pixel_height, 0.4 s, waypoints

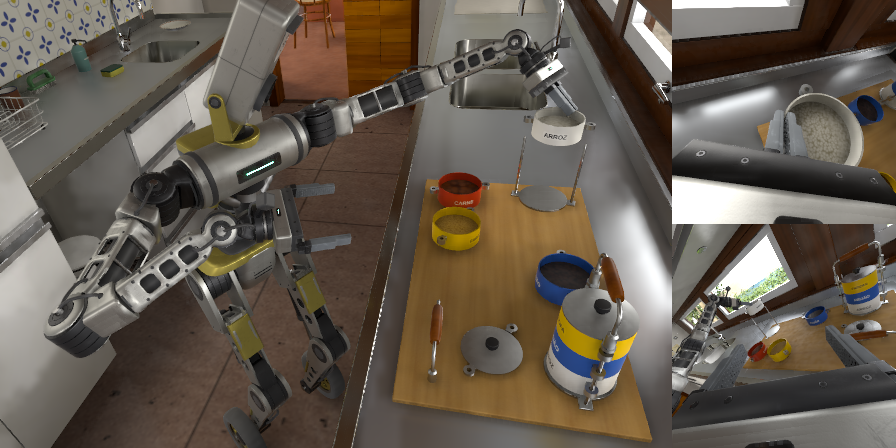R -40 529 736, 96 11 26, 22 30 -93, 110. L 534 542 1133, 55 64 -55, -71 0 -71, 4. Base. Camera 791, -4 60 80, 100 7 0

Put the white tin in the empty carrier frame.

R335212262 L560149137500500500496 B500500500
